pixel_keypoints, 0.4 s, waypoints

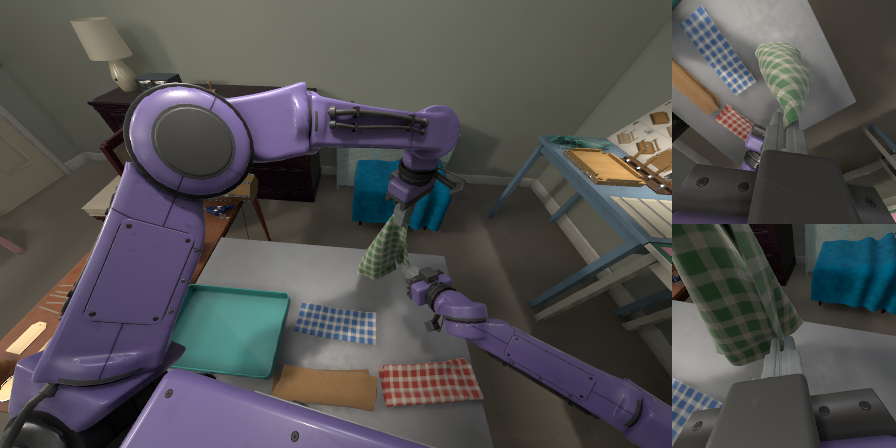R 202 126 639, -27 -31 91, 95 -24 20, 2. L 154 -12 529, 0 66 75, 78 -47 41, 5. Base. Camera 730, 0 -66 -75

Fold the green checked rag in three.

R609594496571566491578559498 L577429505567489499561493509 B500500500
